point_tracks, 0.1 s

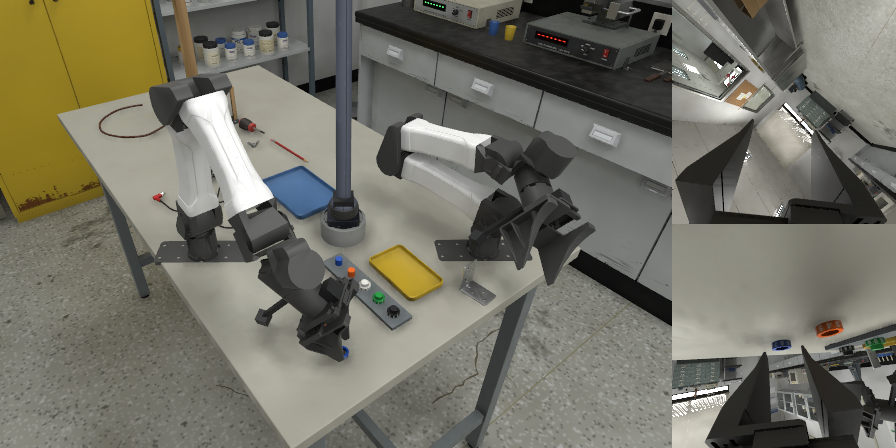R 7 207 835, 71 64 29, 22 -59 77, 44. L 333 78 824, -2 77 -64, 82 38 44, 75. Camera 694, 0 -79 -61
0: (286.7, 302.6, 0.800)
1: (334.8, 359.9, 0.810)
2: (342.8, 330.4, 0.859)
10: (518.1, 215.2, 0.900)
11: (551.3, 279.1, 0.845)
12: (515.0, 259.9, 0.803)

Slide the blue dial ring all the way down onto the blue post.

0: (286.8, 305.4, 0.805)
1: (334.5, 362.3, 0.815)
2: (342.5, 332.8, 0.864)
10: (518.1, 215.2, 0.900)
11: (551.2, 279.2, 0.845)
12: (515.0, 259.9, 0.803)
